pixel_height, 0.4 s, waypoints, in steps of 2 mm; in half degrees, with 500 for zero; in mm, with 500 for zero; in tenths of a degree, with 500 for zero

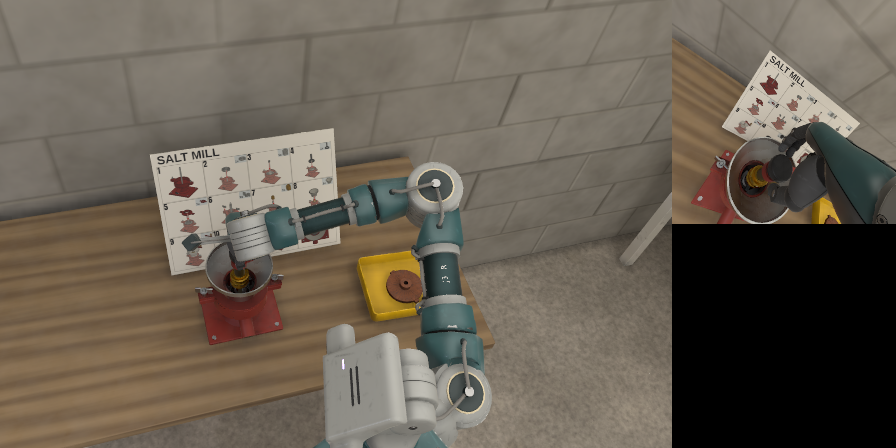R -85 1145 767, 0 100 -1, -19 1 98, 47, tips 15 16 124, 23 78 125, 6 78 125, -10 41 60, -22 40 54. Base. Camera 2153, 8 80 60, 100 -10 0

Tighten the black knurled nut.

R238251505500403501499t500500500i500499501m500500500r500500503l500500503 B500500500
